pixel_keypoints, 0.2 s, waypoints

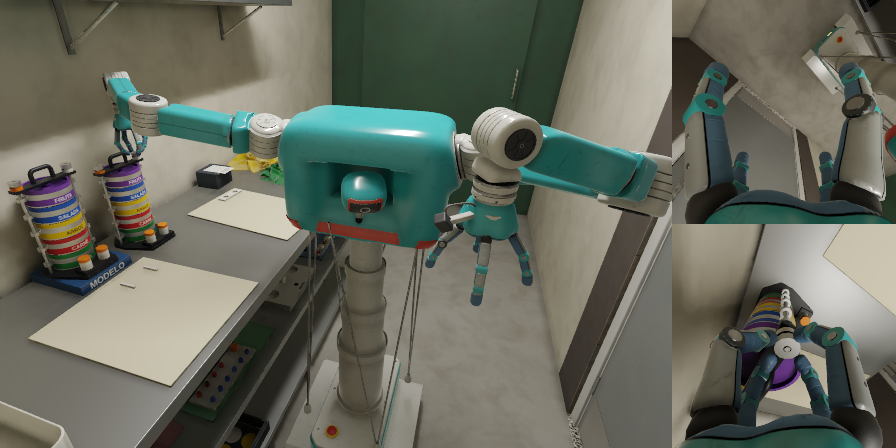R -678 -246 1301, 0 89 46, 78 29 -56, 31, tips 0 -19 121, 22 0 122, 0 25 124, -20 0 122. L 224 73 615, 0 88 48, -95 -15 28, 126, tips 0 73 123, 73 0 123, 0 -73 123, -73 0 123. Base. Camera 696, 0 -88 -47

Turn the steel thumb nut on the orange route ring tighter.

R290334500294386502303391497t500495501i503500501m500502500r496500501 L654465500593555500689580500 B500500500
